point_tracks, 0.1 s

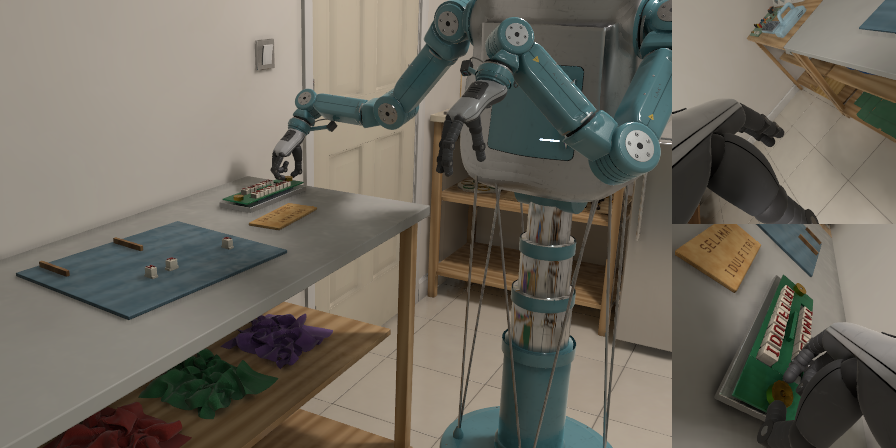R -133 -121 2103, 0 95 31, -69 22 -69, 13, tips 17 27 107, 18 66 108, 7 44 74. L 218 -109 1319, 0 95 31, 67 -23 71, 96, tips 15 12 123, 21 -106 124, 4 -106 125. Base. Camera 1406, 0 -95 -31
0: (285.6, 135.9, 2.066)
1: (290.7, 178.0, 2.114)
2: (281.9, 180.1, 2.092)
3: (0.017, 0.027, 0.107)
4: (0.018, 0.066, 0.108)
5: (0.007, 0.044, 0.074)
10: (465.6, 89.7, 1.282)
11: (479.9, 154.3, 1.360)
12: (442.9, 165.7, 1.277)
13: (0.015, 0.012, 0.123)
14: (0.021, -0.106, 0.124)
15: (0.004, -0.106, 0.125)
base: (0.000, 0.000, 0.000)

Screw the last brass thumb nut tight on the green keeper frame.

0: (285.3, 136.1, 2.067)
1: (289.7, 178.2, 2.114)
2: (283.0, 180.3, 2.092)
3: (0.017, 0.031, 0.105)
4: (0.018, 0.063, 0.106)
10: (465.5, 89.7, 1.282)
11: (479.8, 154.3, 1.360)
12: (442.8, 165.7, 1.278)
